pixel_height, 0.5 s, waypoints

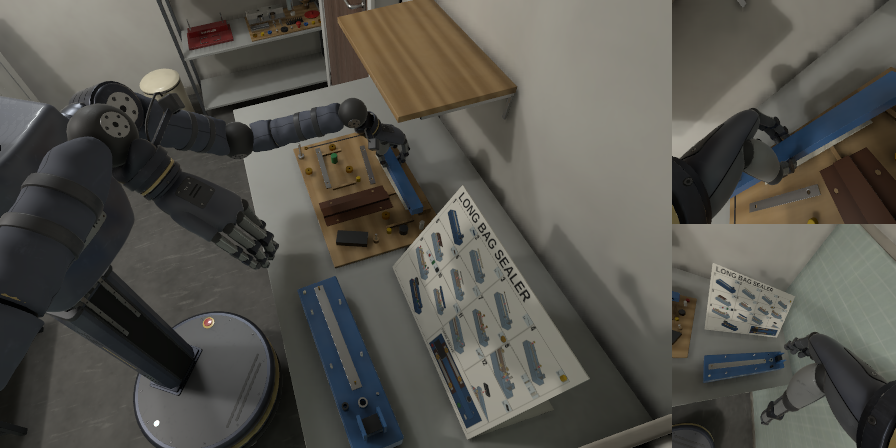R -191 493 348, 0 100 0, 95 0 -30, 96, tips 15 -12 123, 21 106 124, 4 106 125, -13 107 122, -28 104 102. L 95 848 846, 0 100 0, -96 0 -29, 26, tips 15 -26 124, 24 -67 125, 6 -67 125, -10 -43 56, -22 -42 51. Camera 931, -6 80 60, 100 8 0

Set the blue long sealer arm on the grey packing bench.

R234238439500500500500 L354170096500501501485t504468487i498518494m499515494r500500500l501501501
